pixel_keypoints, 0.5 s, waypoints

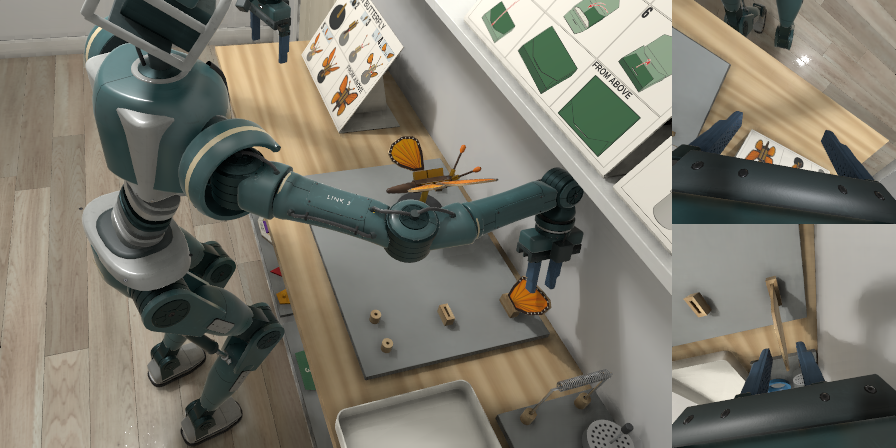R 404 118 1109, 0 88 48, 95 -15 28, 34. L -163 -435 1373, -10 68 73, -61 -62 50, 110. Base. Camera 1003, 10 -68 -73

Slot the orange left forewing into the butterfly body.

R699546547678622545701615544 L433163500 B500500500
